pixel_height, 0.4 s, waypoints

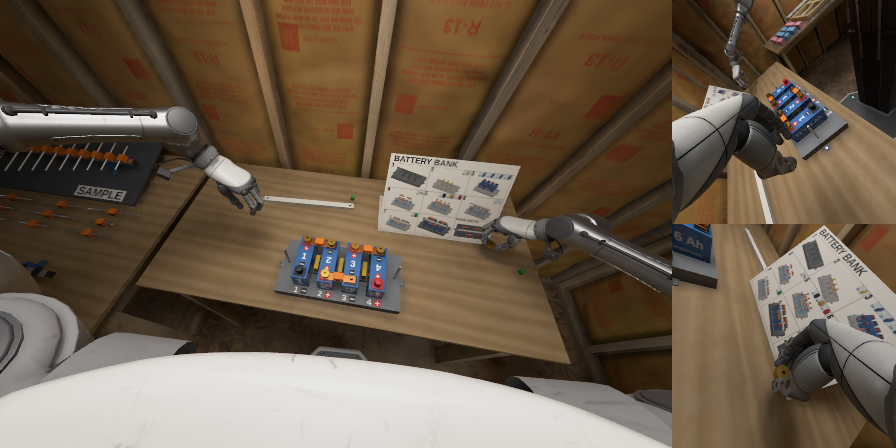R 523 660 377, 1 100 1, -62 0 79, 18, tips 15 32 134, 25 64 135, 7 67 135, -11 47 60. L -256 499 404, 0 100 0, -96 0 29, 28, tips 15 -28 134, 26 -72 135, 7 -73 135, -11 -44 71. Base. Head 5 55. Camera 761, 0 82 57, 100 0 0

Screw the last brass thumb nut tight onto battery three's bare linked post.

R461247125500446501485t501510498i499496499m500495498r500499500 L246206263500500500501t500500499i500500500m499500500r500500499 B500500500 E501500
